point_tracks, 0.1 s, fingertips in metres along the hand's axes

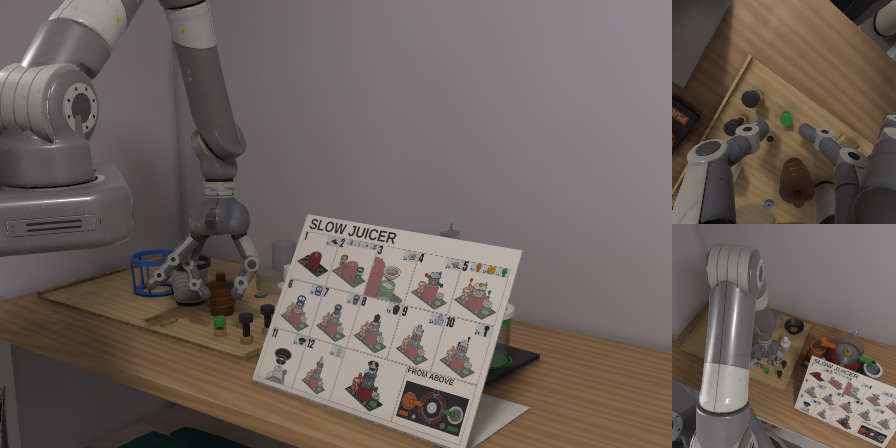R -219 122 1678, 0 99 10, -99 -1 10, 40, tips 0 -32 176, 30 124 157, 0 31 178, -30 124 157. Base. Camera 595, -2 -97 -22
0: (219.0, 224.4, 1.666)
1: (235.3, 287.3, 1.675)
2: (204.6, 286.8, 1.681)
3 thumb: (0.000, -0.032, 0.176)
4 index: (0.030, 0.124, 0.157)
5 middle: (0.000, 0.031, 0.178)
6 ring: (-0.030, 0.124, 0.157)
base: (0.000, 0.000, 0.000)

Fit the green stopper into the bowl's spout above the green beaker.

0: (216.9, 233.3, 1.671)
1: (233.2, 296.0, 1.680)
2: (202.7, 295.5, 1.686)
